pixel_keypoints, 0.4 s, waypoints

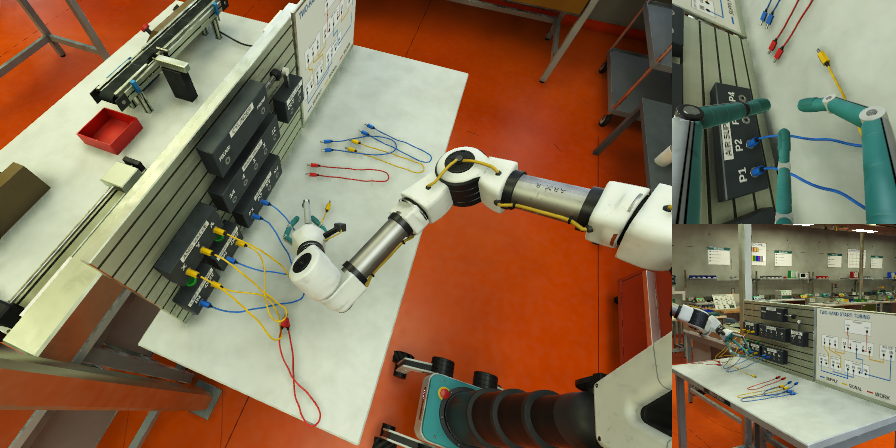R -85 -26 909, -15 -42 89, -3 91 42, 35, tips 0 -24 199, 21 12 199, -21 12 199. Base. Camera 899, 2 -49 -87

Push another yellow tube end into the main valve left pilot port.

R473499586485472588481494577t500500500i500500500m500500500 B500500500
